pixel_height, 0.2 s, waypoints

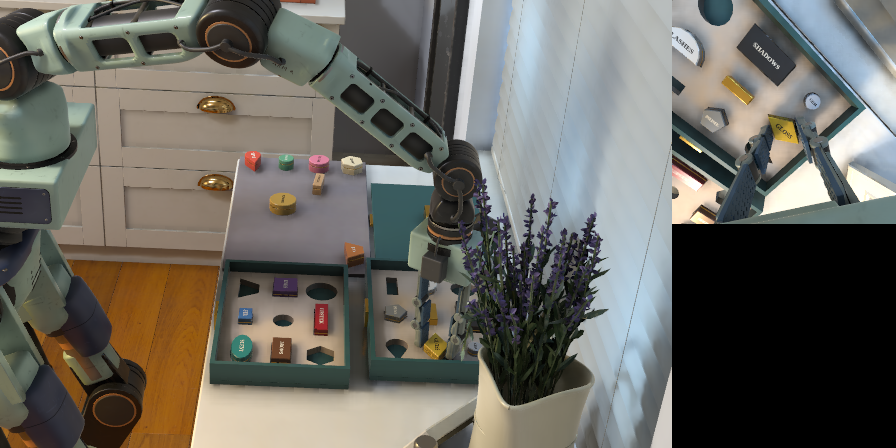R 202 968 1327, 1 100 1, 85 -1 -52, 39. Base. Camera 1015, 3 51 86, 100 -5 0

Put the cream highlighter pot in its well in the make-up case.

R437333054500499500499 B500500500
